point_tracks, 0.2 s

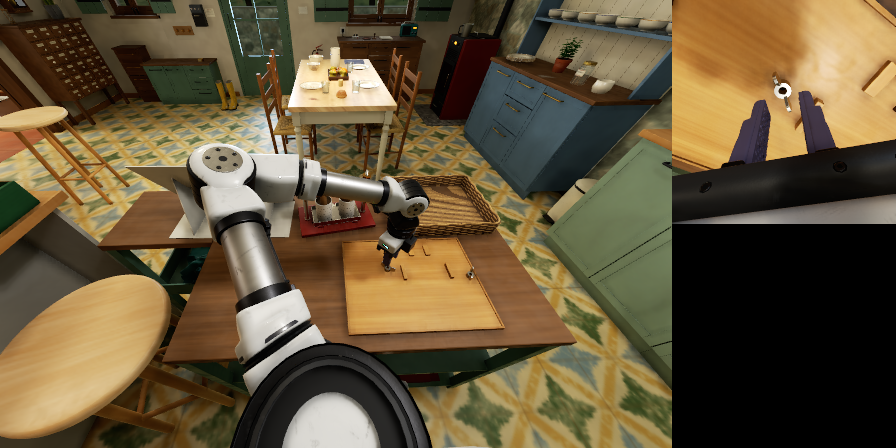R 158 97 650, -1 68 73, 69 -52 50, 29. Base. Camera 609, 0 -68 -73
0: (398.5, 229.2, 0.562)
1: (384.7, 261.7, 0.638)
2: (394.3, 251.6, 0.662)
base: (0.000, 0.000, 0.000)

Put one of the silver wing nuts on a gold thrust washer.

0: (398.2, 230.7, 0.565)
1: (384.6, 262.9, 0.641)
2: (394.2, 252.8, 0.665)
